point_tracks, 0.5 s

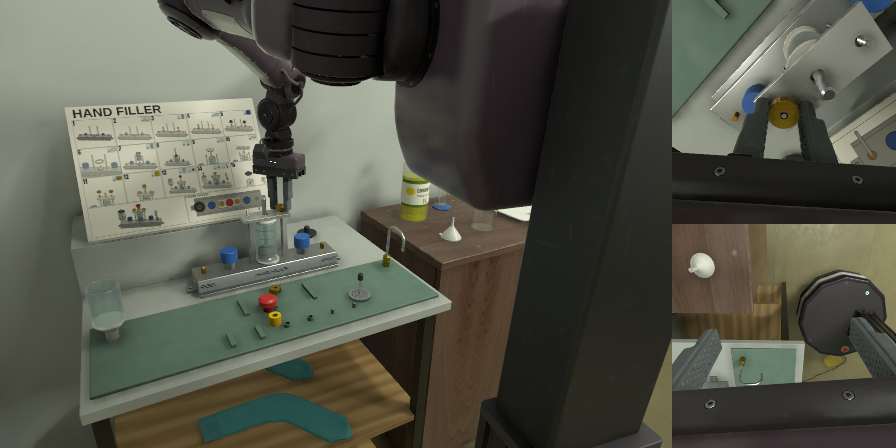R 426 -228 992, -1 93 38, 55 32 -77, 110. L -128 -45 1037, -1 92 38, -92 -16 35, 25. Camera 531, 1 -92 -39
0: (537.3, 62.3, 0.946)
1: (503.0, 115.8, 1.042)
2: (554.7, 124.2, 0.941)
10: (277.5, 152.4, 0.991)
11: (271.2, 202.1, 1.045)
12: (288.2, 204.8, 1.029)

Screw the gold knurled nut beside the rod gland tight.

0: (537.4, 62.5, 0.946)
1: (503.1, 116.0, 1.042)
2: (554.8, 124.4, 0.941)
10: (277.9, 152.7, 0.992)
11: (280.5, 199.6, 1.063)
12: (279.4, 207.8, 1.013)
